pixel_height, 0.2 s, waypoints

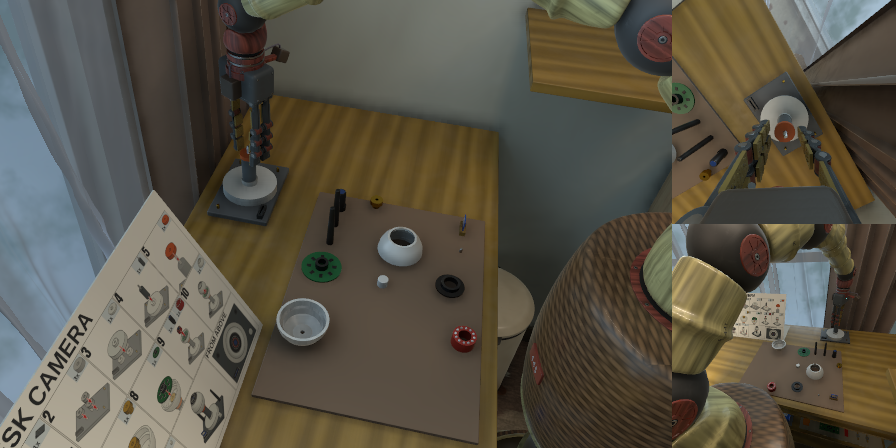R -121 708 940, -1 100 0, -76 -1 65, 44. Camera 829, 4 69 72, 100 -6 0

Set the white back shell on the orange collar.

R248141130
